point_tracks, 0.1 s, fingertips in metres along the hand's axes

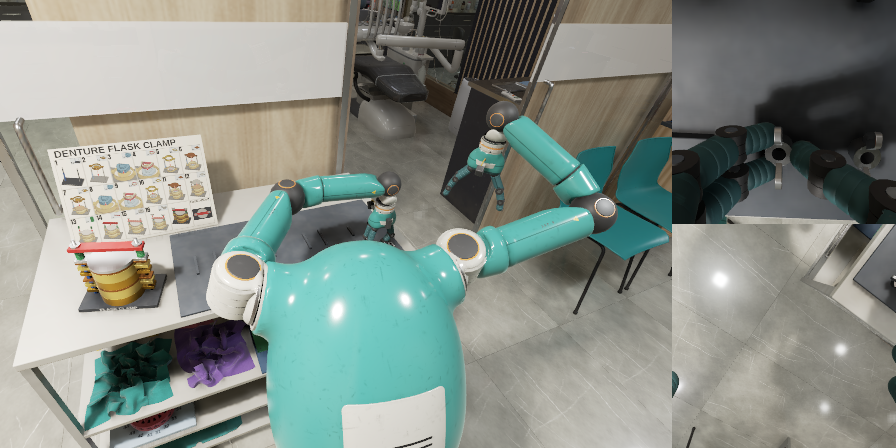R 385 -75 1042, -7 79 61, -87 -35 34, 126, tips 0 -75 146, 12 74 147, -12 74 147. L 135 71 1209, -7 79 61, 91 -19 36, 6, tips 0 12 145, 12 -12 147, -12 -11 146. Base. Camera 810, 8 -79 -61
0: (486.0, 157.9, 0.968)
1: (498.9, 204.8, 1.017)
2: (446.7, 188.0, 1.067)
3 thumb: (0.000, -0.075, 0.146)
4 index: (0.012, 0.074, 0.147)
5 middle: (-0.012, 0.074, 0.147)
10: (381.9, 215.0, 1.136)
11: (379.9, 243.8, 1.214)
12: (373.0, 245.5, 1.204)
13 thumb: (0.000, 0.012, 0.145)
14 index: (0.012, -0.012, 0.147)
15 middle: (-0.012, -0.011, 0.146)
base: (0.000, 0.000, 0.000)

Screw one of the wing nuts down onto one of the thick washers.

0: (486.0, 157.9, 0.968)
1: (498.9, 204.8, 1.017)
2: (446.8, 188.0, 1.067)
10: (381.6, 209.8, 1.123)
11: (378.9, 239.4, 1.199)
12: (373.4, 240.7, 1.192)
13 thumb: (0.000, 0.000, 0.140)
14 index: (0.012, -0.001, 0.143)
15 middle: (-0.012, -0.001, 0.143)
